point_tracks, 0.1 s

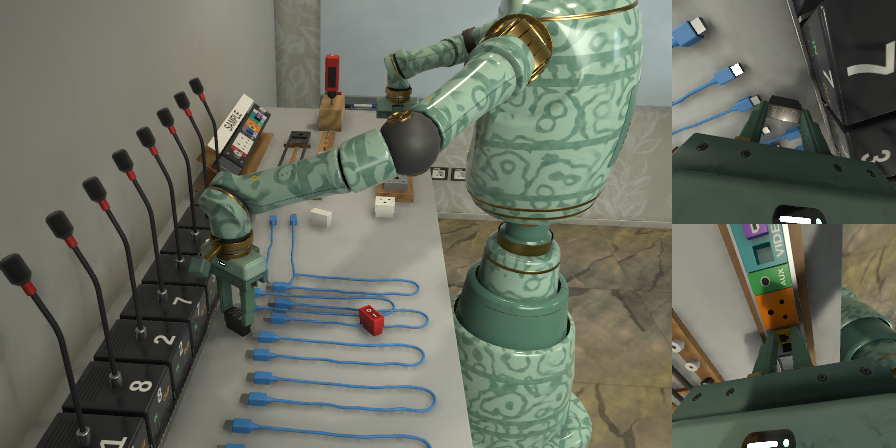R 163 -224 1726, -2 88 47, 100 5 -5, 19. L -168 149 1073, -1 89 46, -76 -31 58, 44. Base. Camera 1474, 1 -88 -47
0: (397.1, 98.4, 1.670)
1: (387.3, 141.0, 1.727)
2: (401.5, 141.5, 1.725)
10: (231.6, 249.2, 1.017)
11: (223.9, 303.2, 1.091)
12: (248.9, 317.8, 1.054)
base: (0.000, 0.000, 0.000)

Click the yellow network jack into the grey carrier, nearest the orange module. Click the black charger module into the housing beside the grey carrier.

0: (396.6, 99.3, 1.672)
1: (385.0, 141.8, 1.728)
2: (403.4, 142.4, 1.726)
10: (233.5, 239.9, 1.016)
11: (227.6, 295.7, 1.087)
12: (248.7, 307.7, 1.056)
